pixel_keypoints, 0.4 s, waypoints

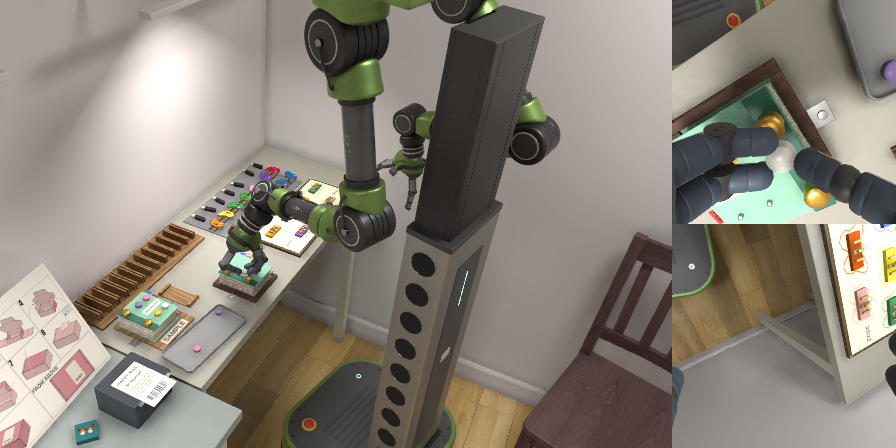R 162 -107 1843, -39 56 73, -68 -71 18, 126, tips 0 -75 146, 12 74 147, -12 74 147. L -244 131 1662, -9 81 58, -87 22 -43, 10, tips 0 14 129, 12 -12 131, -12 -13 130. Base. Camera 1179, 8 -80 -59

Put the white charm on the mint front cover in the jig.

R573406500i500500500m500500500 L425498536420551537428550532t500498500i500501500m500501499 B500500500
